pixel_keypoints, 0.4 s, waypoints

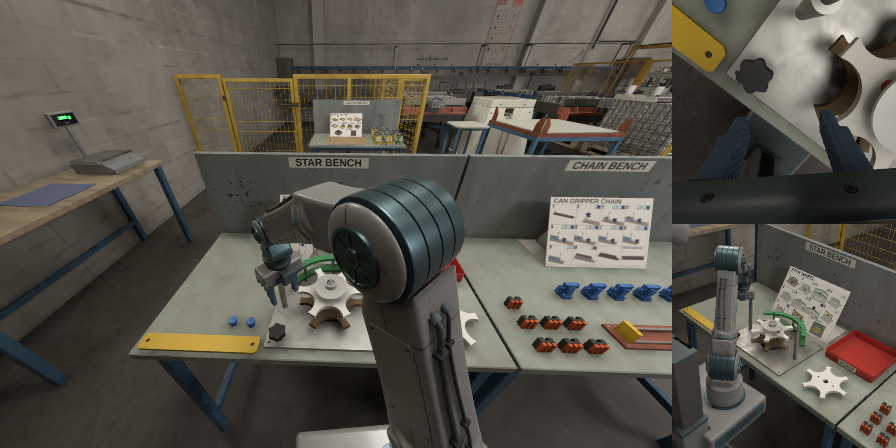R -145 195 628, -1 83 56, 72 -39 57, 58. Base. Camera 688, 0 -83 -56

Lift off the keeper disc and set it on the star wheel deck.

R472515525462571539487560506 B500500500
